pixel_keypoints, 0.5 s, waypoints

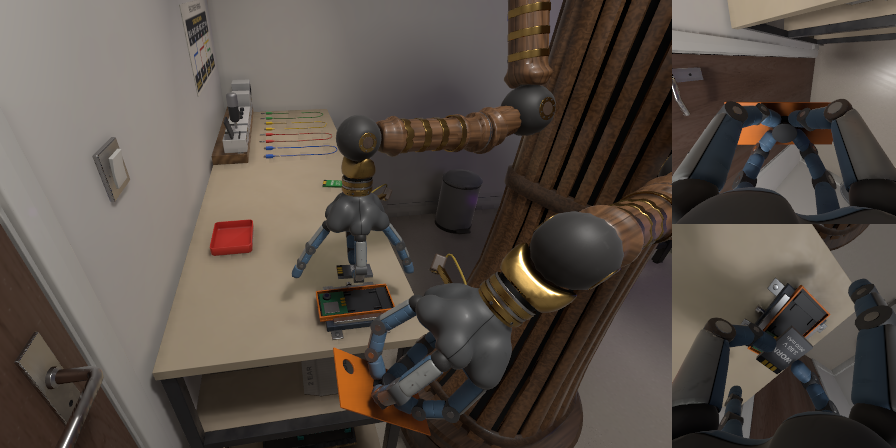R 40 99 775, 0 90 43, 9 43 -90, 37, tips 0 -28 163, 118 0 176, 0 29 163, -124 0 174. L 71 217 487, -64 67 38, 43 -9 90, 27, tips 0 22 172, 20 1 172, 2 -25 174, -26 4 174. Base. Camera 1415, 1 -83 -56

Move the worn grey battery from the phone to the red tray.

R488431597479510519477510532t500518487i498500501m500473480r506500503 L618663501554728487548746515t501499499i489497494m494516491r517494491 B500500500
